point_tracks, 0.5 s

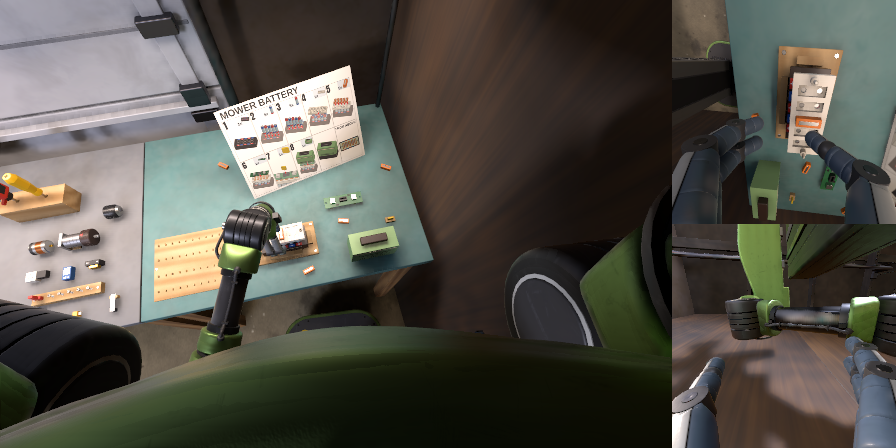R 229 248 459, 3 -25 -97, 9 97 -24, 126, tips 0 -75 146, 12 74 147, -12 74 147. L -160 40 835, 13 40 91, -18 -89 42, 45, tips 0 32 145, 12 -30 147, -12 -30 146. Base. Head -7 68. Camera 1794, 0 -37 -93
0: (454.1, 370.4, 0.576)
1: (476.9, 336.6, 0.477)
2: (497.9, 443.2, 0.442)
3: (0.000, -0.075, 0.146)
4: (0.012, 0.074, 0.147)
5: (-0.012, 0.074, 0.147)
10: (261.5, 219.5, 0.726)
11: (275.5, 227.0, 0.849)
12: (277.9, 248.5, 0.821)
13: (0.000, 0.032, 0.145)
14: (0.012, -0.030, 0.147)
15: (-0.012, -0.030, 0.146)
base: (0.000, 0.000, 0.000)
head: (-0.120, 1.191)

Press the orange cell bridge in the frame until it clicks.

10: (267.9, 222.7, 0.740)
11: (278.0, 228.8, 0.863)
12: (275.4, 251.0, 0.837)
14: (0.012, -0.031, 0.147)
15: (-0.012, -0.031, 0.146)
head: (-0.121, 1.189)
